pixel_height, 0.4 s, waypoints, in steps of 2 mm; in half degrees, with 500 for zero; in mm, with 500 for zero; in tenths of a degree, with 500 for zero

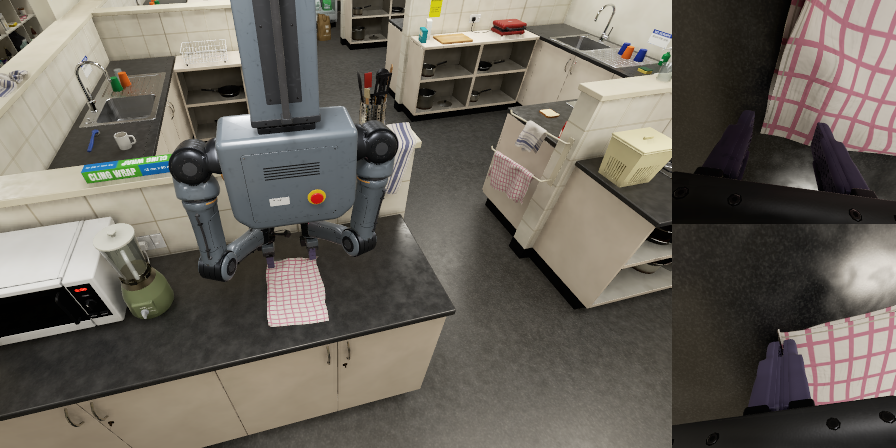R -112 1210 1085, 2 99 -10, 23 -10 -97, 3. L -292 1203 1058, 0 100 -2, 15 -2 -99, 56. Base. Camera 2139, 0 68 73, 100 0 0

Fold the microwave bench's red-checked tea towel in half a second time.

R311256463500500500497 L271263455498501500500 B500500500
